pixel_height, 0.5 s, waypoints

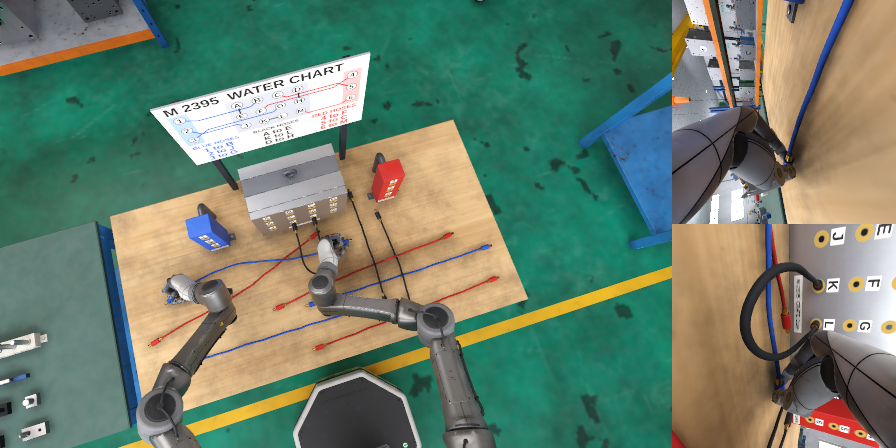R 33 1332 266, 65 64 41, -54 0 84, 1, tips 17 39 134, 17 64 137, 7 48 75, -11 44 67. L -532 1332 79, -61 65 -46, 60 0 -80, 0, tips 17 -39 134, 17 -64 136, 7 -47 75, -11 -44 67. Base. Camera 1350, 1 97 24, 100 -1 0

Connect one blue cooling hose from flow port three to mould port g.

R341242029500500500499t502521492i505473489m500500494r500502494 L171296029t502481492i504522491m500500494r500498494 B500500500
